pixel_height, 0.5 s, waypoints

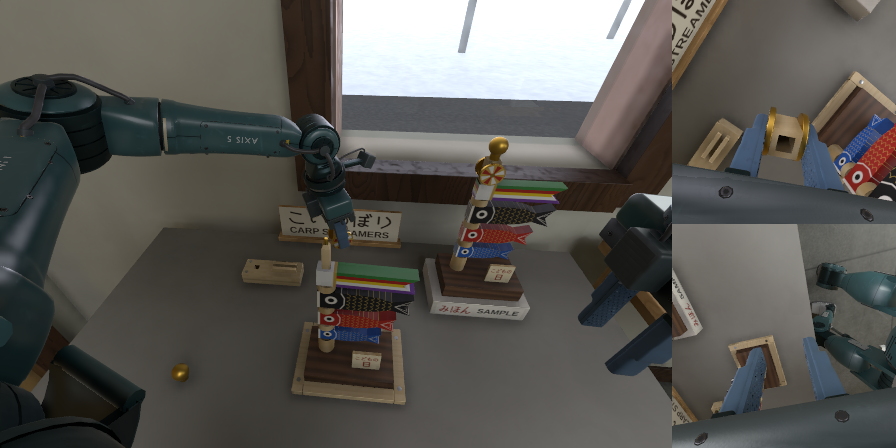R 250 260 156, -7 100 -1, -9 -1 -100, 37. L 8 404 461, 19 98 6, 32 0 -95, 31. Base. Camera 595, 0 63 78, 100 0 0

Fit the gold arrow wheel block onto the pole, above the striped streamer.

R610337336500500500500 L307203348500547501469
